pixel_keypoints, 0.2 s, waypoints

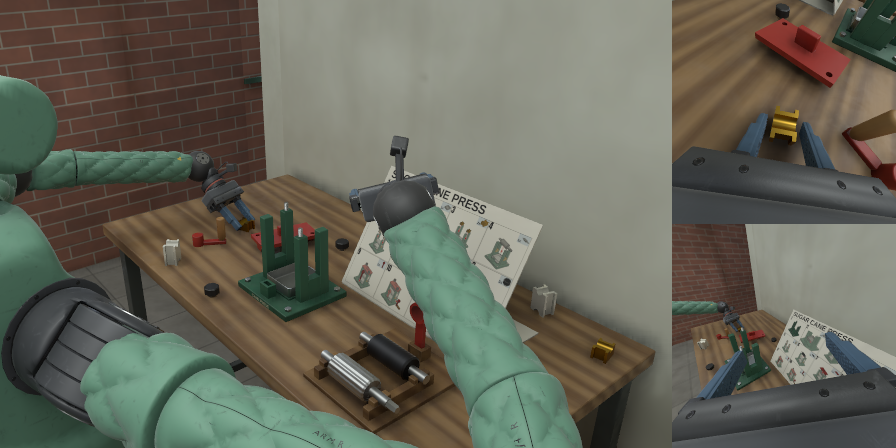R 92 -62 1103, -2 -22 98, 97 -23 -3, 110. L -260 -5 1820, 63 76 -12, -56 35 -75, 46. Base. Camera 784, 0 -91 -42

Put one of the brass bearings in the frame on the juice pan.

R560463500516458500589431500 L382448500405498509410494492 B500500500
